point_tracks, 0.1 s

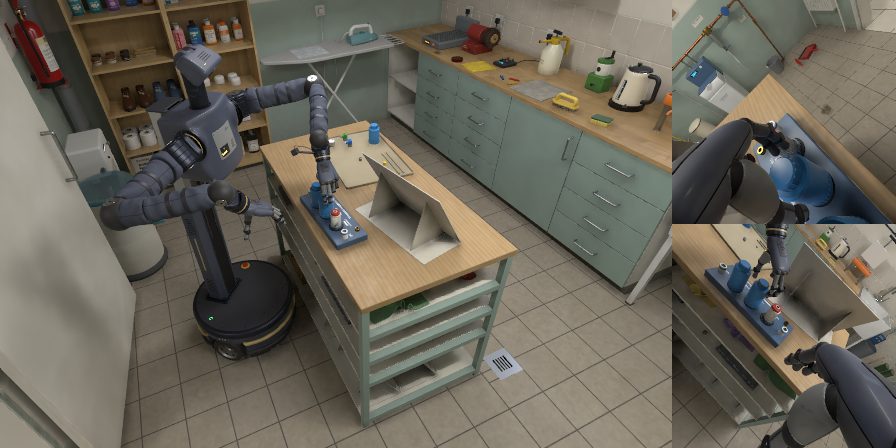R -234 14 1329, 5 77 63, 78 -43 46, 96, tips 15 -12 123, 21 106 124, 4 106 125, -13 107 122, -28 104 102. L -43 -111 1647, 6 78 63, -25 -60 76, 68, tips 15 -5 125, 24 -88 126, 6 -88 125, -10 -40 66, -22 -39 59. Base. Camera 1930, -5 -77 -63
0: (255.0, 196.9, 1.254)
1: (245.7, 235.5, 1.303)
2: (276.9, 219.8, 1.356)
3: (0.015, -0.012, 0.123)
4: (0.021, 0.106, 0.124)
5: (0.004, 0.106, 0.125)
6: (-0.013, 0.107, 0.122)
7: (-0.028, 0.104, 0.102)
10: (321.7, 168.8, 1.572)
11: (321.6, 188.9, 1.681)
12: (326.7, 201.1, 1.614)
13: (0.015, -0.005, 0.125)
14: (0.024, -0.088, 0.126)
15: (0.006, -0.088, 0.125)
16: (-0.010, -0.040, 0.066)
17: (-0.022, -0.039, 0.059)
base: (0.000, 0.000, 0.000)

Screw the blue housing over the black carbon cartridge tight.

0: (255.1, 196.8, 1.253)
1: (245.8, 235.4, 1.302)
2: (277.0, 219.6, 1.356)
10: (321.7, 169.2, 1.572)
11: (318.8, 190.0, 1.678)
12: (329.8, 200.5, 1.618)
16: (-0.010, -0.041, 0.066)
17: (-0.021, -0.039, 0.060)
